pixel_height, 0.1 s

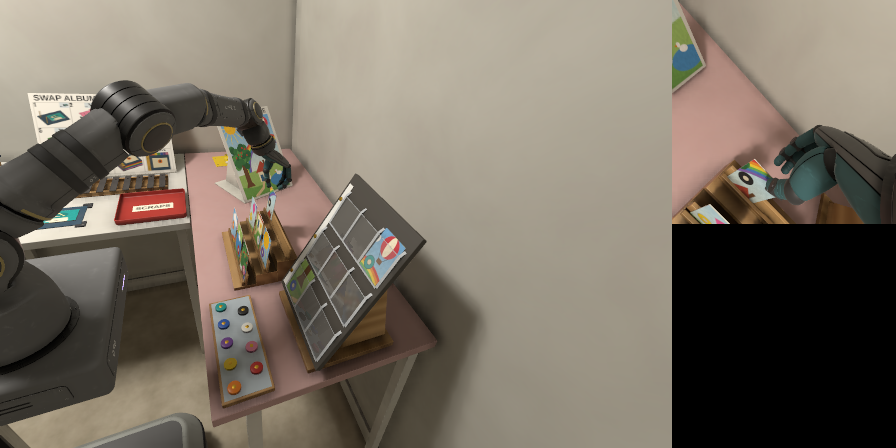R -132 430 817, -16 99 -7, 90 17 40, 16, tips 13 25 104, 18 54 105, 3 53 105. Base. Camera 611, 6 56 83, 99 -11 0

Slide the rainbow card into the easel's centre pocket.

R273189165500500501492t500504500i500496500m500496500 B500500500
